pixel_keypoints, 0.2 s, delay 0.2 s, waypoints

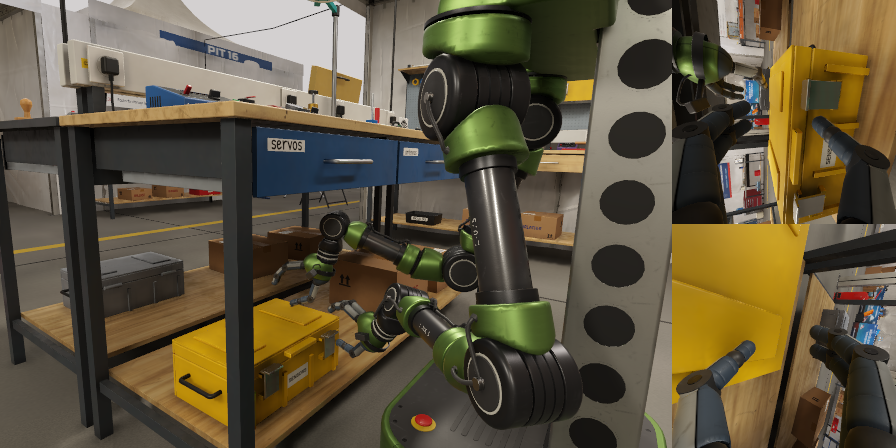R -140 185 1113, -80 56 21, -58 -81 -6, 60, tips 0 -41 145, 12 36 147, -12 36 147. L 7 254 983, -65 9 76, 14 99 0, 68, tips 0 41 146, 12 -44 147, -12 -44 147. Camera 585, 2 -99 -17

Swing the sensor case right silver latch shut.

R507557483479607485462566485t500502500i500502500m500502500 L532661453499686453493626457t500505500i500499500m500499500
